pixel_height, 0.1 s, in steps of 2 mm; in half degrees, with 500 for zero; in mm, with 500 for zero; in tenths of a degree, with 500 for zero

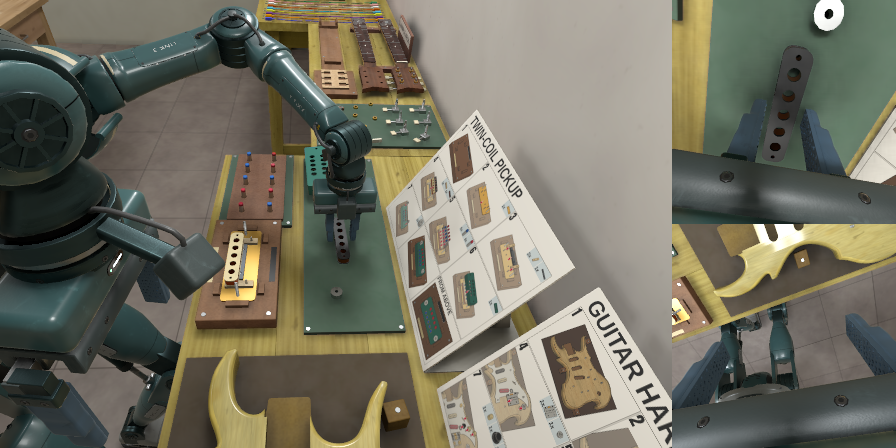R -148 308 177, 0 100 0, -7 0 -100, 110. L 40 589 607, 0 100 0, 99 0 10, 34. Base. Camera 1471, 3 68 73, 100 -5 0

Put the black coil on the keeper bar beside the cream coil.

R125351581 L340233441500500500486 B500500500
